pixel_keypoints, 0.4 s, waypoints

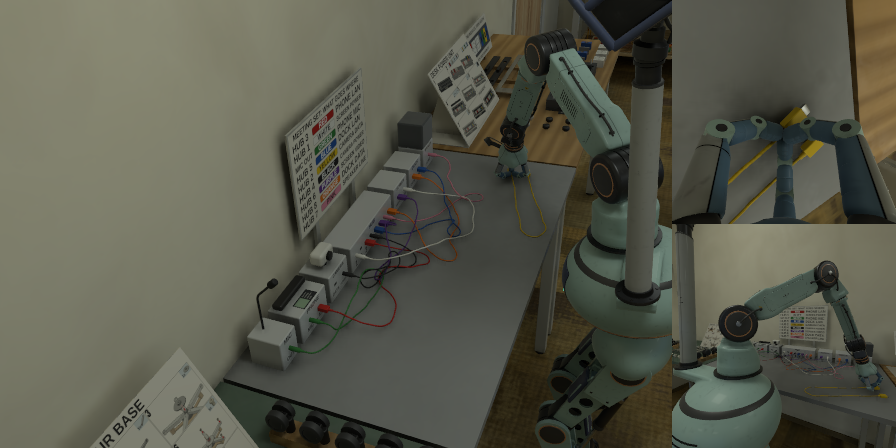R 573 -162 2263, 17 53 83, 92 -40 7, 2, tips 0 -10 131, 7 3 127, -7 5 132. Base. Camera 1977, -9 -83 -55

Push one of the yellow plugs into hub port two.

R675383495672419496675417495t500506497i497499500m509494494 B500500500
